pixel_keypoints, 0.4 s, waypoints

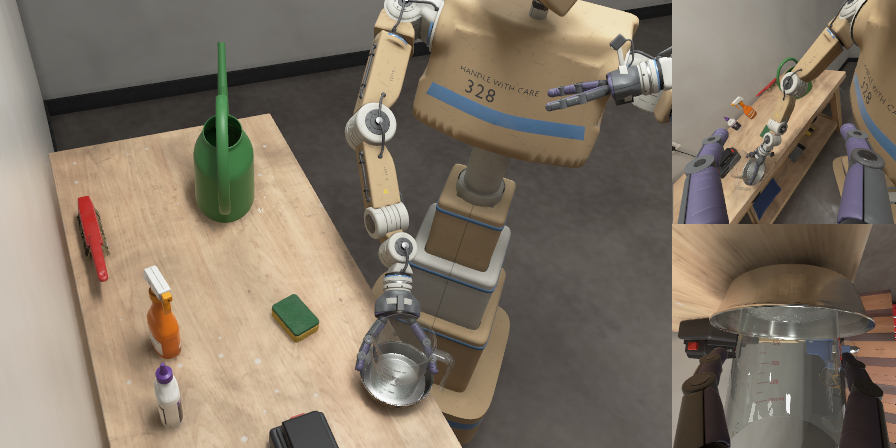R 120 279 1316, -4 95 -31, 100 6 7, 126, tips 0 -75 146, 0 74 147. L 410 -235 1253, -91 16 38, 31 -34 89, 126, tips 0 75 146, 0 -74 147. Camera 2075, 9 -69 -71

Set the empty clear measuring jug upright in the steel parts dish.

R560555525t500500500i500500500 L784290500716303500715323500
